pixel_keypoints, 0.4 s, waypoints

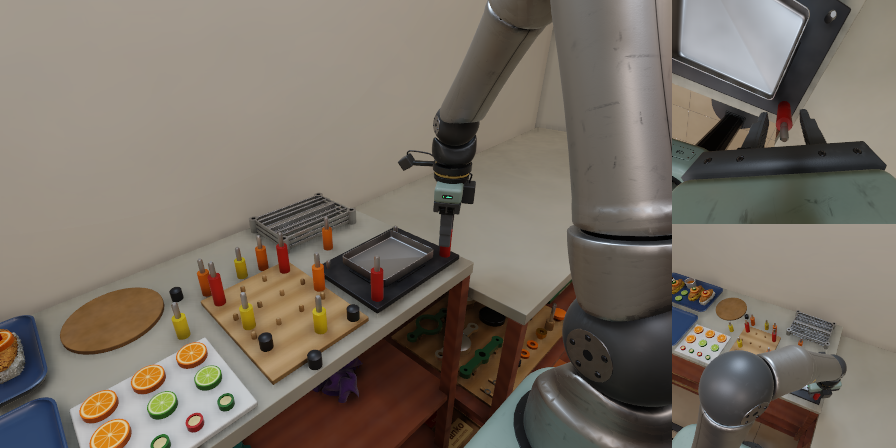R 222 20 799, 5 88 47, 34 -46 82, 44. Base. Camera 471, -5 -88 -47

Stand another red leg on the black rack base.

R605393461599494462602472465 B500500500
